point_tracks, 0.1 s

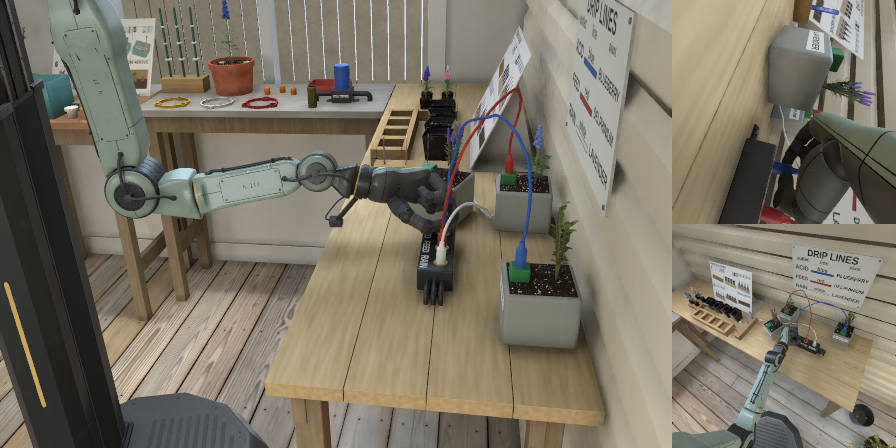R 207 4 1171, 66 62 -42, 74 -43 52, 0, tips 20 43 127, 24 70 130, 8 54 76, -14 51 68. Base. Camera 1385, -5 -90 -43
0: (402.0, 186.0, 1.221)
1: (444.8, 227.7, 1.166)
2: (451.9, 222.9, 1.176)
3: (0.020, 0.043, 0.127)
4: (0.024, 0.070, 0.130)
5: (0.008, 0.054, 0.076)
6: (-0.014, 0.051, 0.068)
base: (0.000, 0.000, 0.000)

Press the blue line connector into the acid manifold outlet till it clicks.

0: (398.8, 192.4, 1.218)
1: (444.4, 233.4, 1.168)
2: (450.7, 228.4, 1.179)
3: (0.025, 0.064, 0.116)
4: (0.029, 0.047, 0.117)
